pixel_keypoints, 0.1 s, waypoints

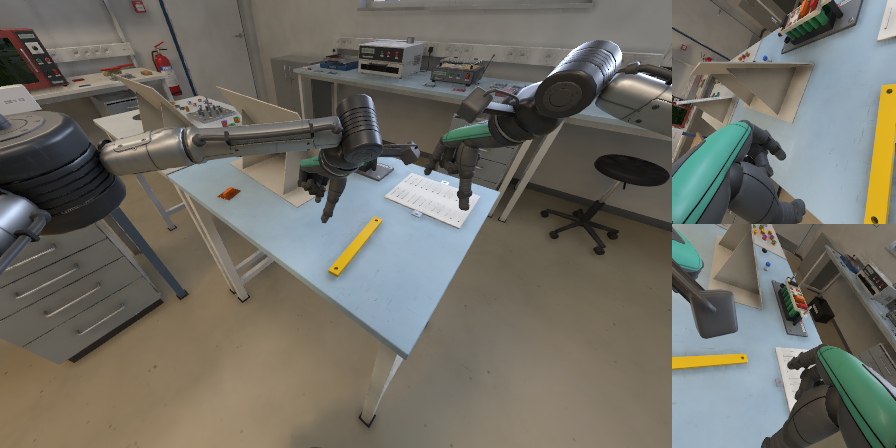R 206 -73 456, -4 74 67, -25 -65 71, 72, tips 15 -12 123, 15 106 124, 6 44 74, -10 40 66, -21 39 59. L -30 -37 501, -24 76 60, 25 65 -72, 33, tips 15 -14 124, 15 -80 125, 6 -44 74, -10 -40 66, -21 -39 59. Base. Head 6 35. Camera 450, -1 -74 -67

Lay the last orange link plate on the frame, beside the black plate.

R632344503621460507594424498t501501501i500500500m500500499r500500500l500500499 L499393503487483507482463498t500500500i500500500m500500499r500500499l500501500 B525612421 E500499
